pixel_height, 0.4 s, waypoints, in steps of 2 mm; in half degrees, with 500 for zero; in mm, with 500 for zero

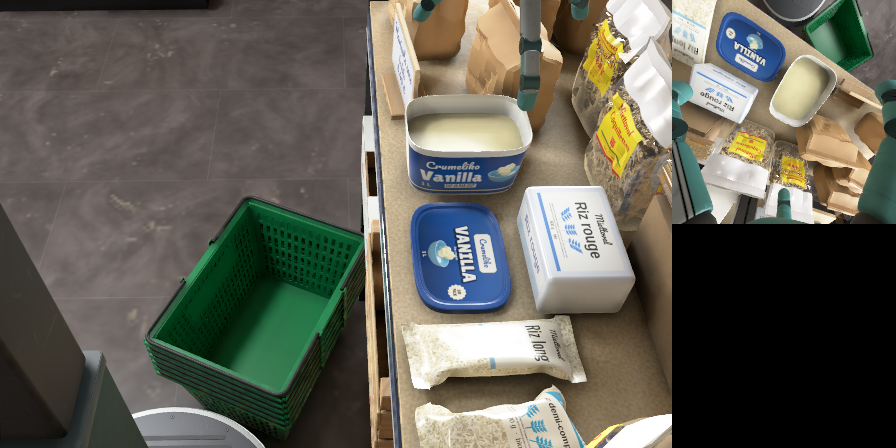R 192 487 672, 0 100 0, -1 0 100, 148, tips 0 -106 137, 92 53 139, -92 53 139. Camera 1684, 0 76 64, 100 1 0

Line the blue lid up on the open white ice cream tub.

R502099577501498500500t500518513i483490512m517490512
